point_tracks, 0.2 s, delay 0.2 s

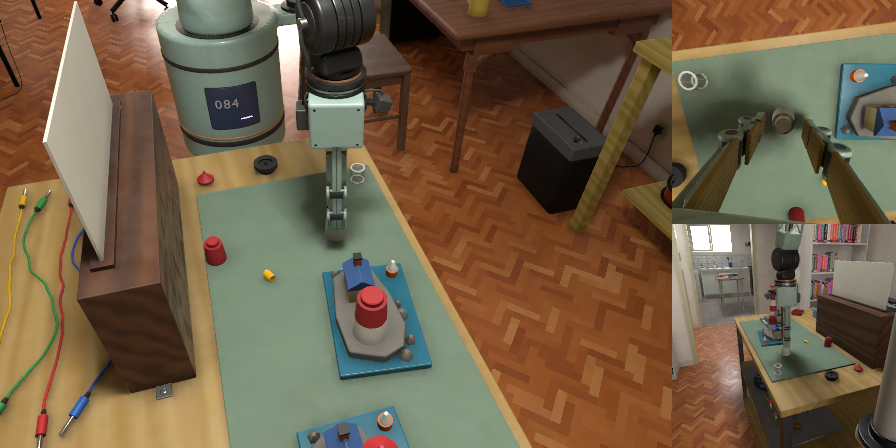R 0 -34 921, 0 72 69, 2 69 -72, 60. Camera 696, 0 -72 -69
0: (335.0, 149.4, 0.837)
1: (334.8, 189.7, 0.949)
2: (335.6, 219.2, 0.892)

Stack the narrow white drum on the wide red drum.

0: (335.0, 163.5, 0.859)
1: (334.9, 201.4, 0.971)
2: (335.6, 230.9, 0.913)
